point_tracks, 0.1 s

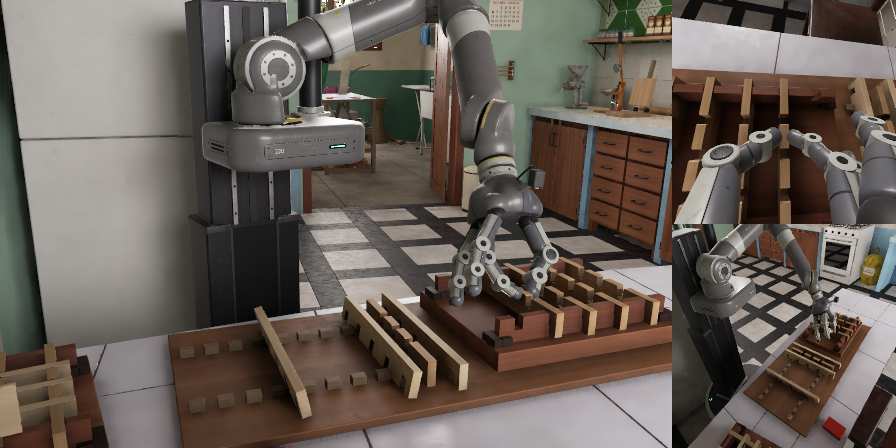R 278 94 924, 10 93 -35, -96 0 -26, 5, tips 0 -15 175, 30 95 176, 0 13 177, -30 94 176. Base. Camera 415, 0 -97 -26
0: (504.6, 211.5, 0.966)
1: (527.7, 285.2, 0.927)
2: (513.1, 285.7, 0.921)
3: (0.000, -0.015, 0.175)
4: (0.030, 0.095, 0.176)
5: (0.000, 0.013, 0.177)
6: (-0.030, 0.094, 0.176)
base: (0.000, 0.000, 0.000)

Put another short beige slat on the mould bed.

0: (504.7, 214.8, 0.966)
1: (526.3, 288.6, 0.927)
2: (514.5, 289.1, 0.922)
3: (0.000, 0.012, 0.160)
5: (0.000, -0.028, 0.151)
